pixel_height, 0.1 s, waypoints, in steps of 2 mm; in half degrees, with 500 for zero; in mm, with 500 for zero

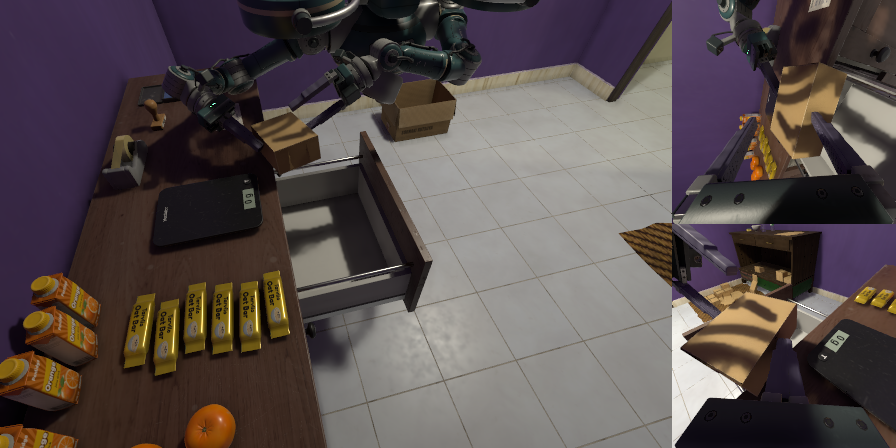R -191 473 629, 78 43 -47, -56 12 -82, 0. L -86 429 673, -83 42 -37, 26 88 41, 80. Camera 1343, -2 77 64, 100 2 0

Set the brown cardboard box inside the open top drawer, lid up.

R277156430499490499501 L319125452502495496500
